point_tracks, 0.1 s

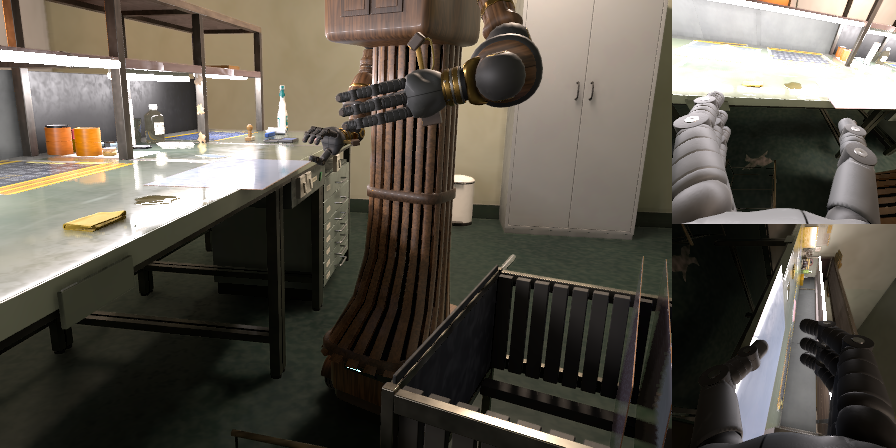R -72 -232 1645, -57 35 -74, 0 -91 -42, 37, tips 0 -28 145, 23 27 146, 0 27 146, -23 27 146. L 45 -203 925, -92 12 38, 33 -28 90, 126, tips 0 76 145, 23 -74 147, 0 -74 147, -23 -74 147. Camera 1045, 1 -97 -24
0: (333.9, 139.2, 1.734)
1: (311.9, 157.0, 1.657)
2: (311.5, 139.3, 1.633)
3: (0.000, -0.028, 0.145)
4: (0.023, 0.027, 0.146)
5: (0.000, 0.027, 0.146)
6: (-0.023, 0.027, 0.146)
10: (428.6, 91.1, 0.880)
11: (372.0, 102.8, 0.991)
12: (347.8, 110.0, 0.859)
13: (0.000, 0.076, 0.145)
14: (0.023, -0.074, 0.147)
15: (0.000, -0.074, 0.147)
16: (-0.023, -0.074, 0.147)

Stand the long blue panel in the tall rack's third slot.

0: (339.7, 142.4, 1.781)
1: (317.1, 158.4, 1.704)
2: (316.7, 140.8, 1.683)
10: (428.5, 91.2, 0.880)
11: (371.8, 102.8, 0.991)
12: (347.7, 110.0, 0.859)
